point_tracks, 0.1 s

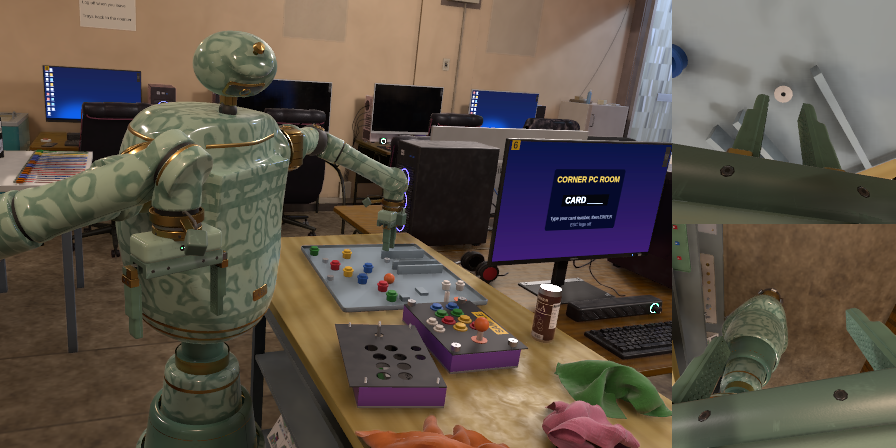R -216 126 795, -6 96 28, -73 15 -67, 110. L 169 70 1862, -7 96 27, 50 -20 84, 29. Base. Camera 1463, 7 -96 -27
0: (176.3, 231.4, 0.762)
1: (218.4, 303.7, 0.838)
2: (131.6, 327.6, 0.752)
10: (391.1, 208.7, 1.830)
11: (390.7, 243.2, 1.883)
12: (384.3, 246.7, 1.841)
base: (0.000, 0.000, 0.000)

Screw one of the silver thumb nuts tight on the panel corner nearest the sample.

10: (391.1, 209.6, 1.831)
11: (390.7, 244.0, 1.883)
12: (384.3, 247.5, 1.842)
